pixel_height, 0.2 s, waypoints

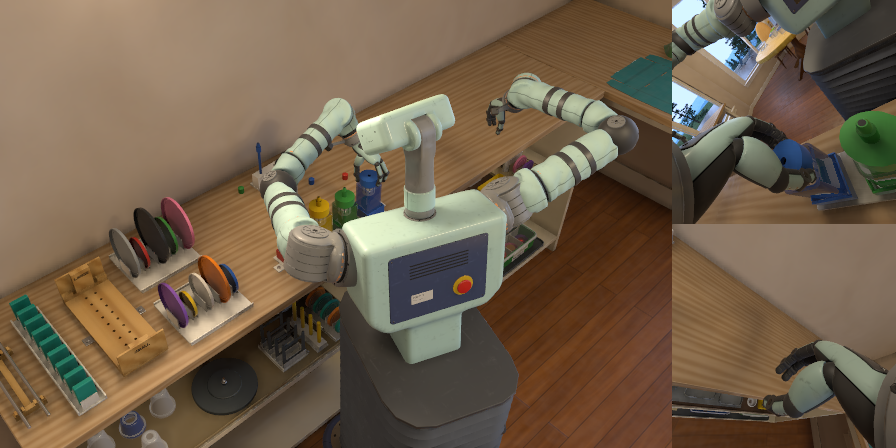R 452 1158 1659, 0 100 1, -23 -1 97, 30, tips 13 18 104, 20 61 105, 6 61 105. L 92 1230 1514, 1 100 0, -90 1 43, 44, tips 25 -12 104, 20 -68 105, 4 -68 105. Base. Camera 1361, 0 68 73, 100 0 0

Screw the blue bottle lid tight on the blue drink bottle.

R494125202499498499499t500499500i500500500m500501500 L368177131500502501499t500501499i499499500 B500500500
